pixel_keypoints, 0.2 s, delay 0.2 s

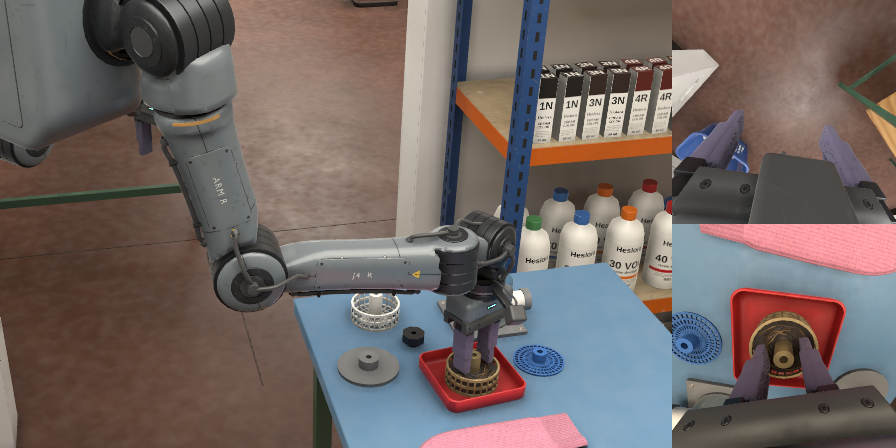R 210 204 1548, -2 88 48, -80 28 -53, 37. L -343 -138 2019, -2 87 49, 79 31 -52, 94. Base. Camera 975, 2 -87 -49

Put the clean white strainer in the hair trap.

R637563495 L324312500 B500500500
